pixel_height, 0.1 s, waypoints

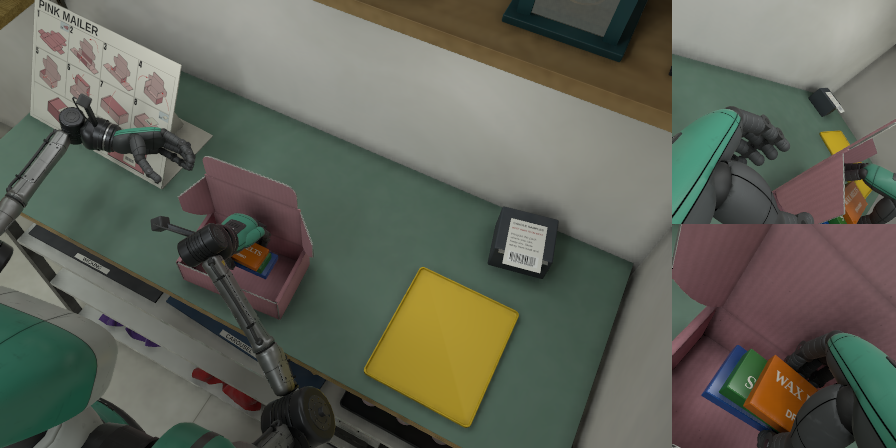R -183 1107 646, 1 100 1, 40 -1 91, 49, tips 15 14 124, 21 78 125, 4 78 125, -12 78 122, -28 74 109. L -320 1035 797, 63 20 -75, -74 -12 -66, 62, tips 15 -8 125, 21 -86 126, 4 -85 125, -12 -86 121, -27 -88 109. Base. Camera 1208, 1 84 54, 100 -1 0

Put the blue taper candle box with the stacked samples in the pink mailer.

R241258051501501500486t499514498i500492499m500495500r500497500l500501500 L172167173500499499501t500500500i500501500m500499500r500500500l500500500 B500500500
